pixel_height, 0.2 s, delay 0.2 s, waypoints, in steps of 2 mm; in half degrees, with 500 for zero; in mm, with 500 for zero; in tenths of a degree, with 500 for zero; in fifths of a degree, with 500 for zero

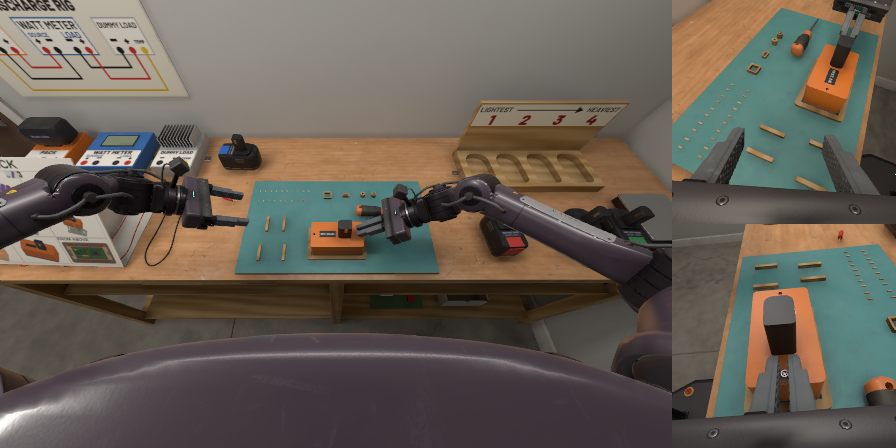R 69 562 329, -82 57 0, 0 0 100, 7. L -233 488 347, 74 61 27, 35 0 -94, 73. Base. Head 0 58. Camera 1529, 0 85 53, 100 0 0

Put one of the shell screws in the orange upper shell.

R361229484500500499507 L239207521 B500500500 E499500
